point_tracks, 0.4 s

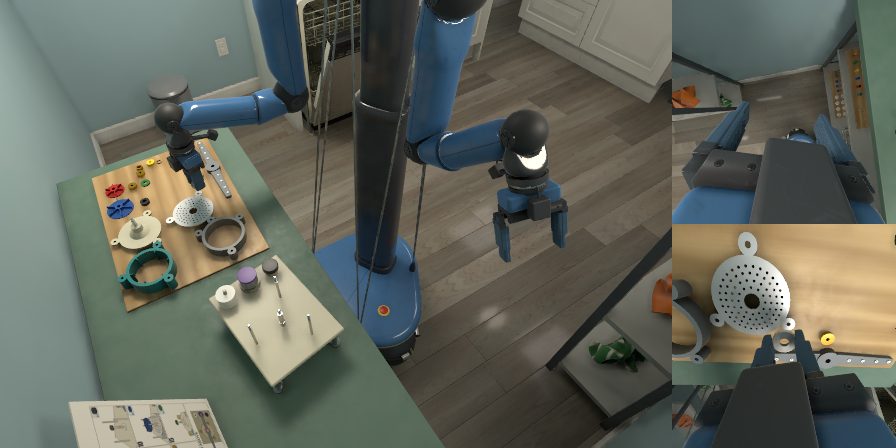R -403 -121 1224, 3 62 78, -69 -55 47, 31. L 370 42 803, 25 87 42, -96 26 2, 94. Base. Camera 930, -4 -63 -78
0: (182.3, 149.2, 1.131)
1: (199.9, 185.3, 1.213)
2: (190.4, 176.4, 1.236)
10: (526.9, 187.6, 0.753)
11: (501.4, 253.3, 0.804)
12: (560.3, 237.5, 0.801)
base: (0.000, 0.000, 0.000)

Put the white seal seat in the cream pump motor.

0: (190.7, 168.7, 1.047)
1: (208.2, 205.5, 1.130)
2: (200.1, 197.4, 1.150)
10: (526.7, 187.5, 0.753)
11: (501.2, 253.2, 0.804)
12: (560.1, 237.4, 0.801)
